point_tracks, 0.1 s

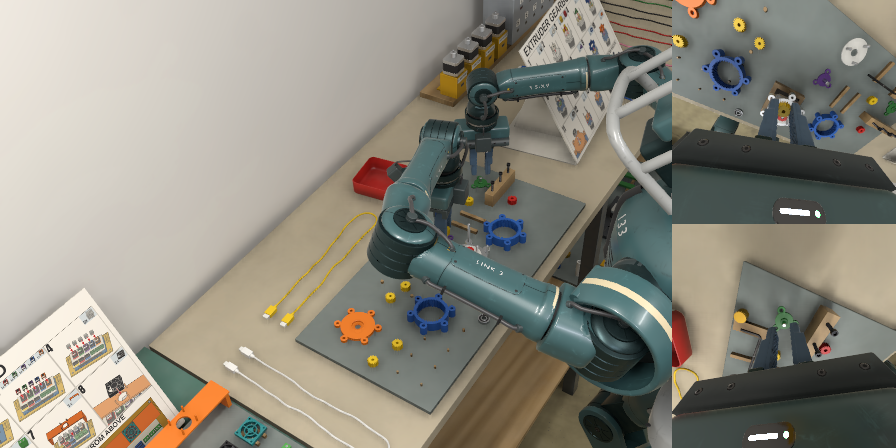R 316 -122 1768, 10 73 67, 99 -6 -9, 18. L 202 5 1526, 11 73 68, 36 -66 66, 16. Base. Camera 1193, -10 -73 -68
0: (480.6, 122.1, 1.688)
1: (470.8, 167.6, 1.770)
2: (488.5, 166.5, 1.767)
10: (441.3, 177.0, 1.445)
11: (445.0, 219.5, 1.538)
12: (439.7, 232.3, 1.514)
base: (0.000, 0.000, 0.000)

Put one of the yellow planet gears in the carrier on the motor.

0: (480.5, 122.1, 1.688)
1: (470.8, 167.7, 1.770)
2: (488.5, 166.5, 1.767)
10: (456.4, 180.5, 1.454)
11: (459.4, 225.7, 1.540)
12: (454.1, 232.1, 1.529)
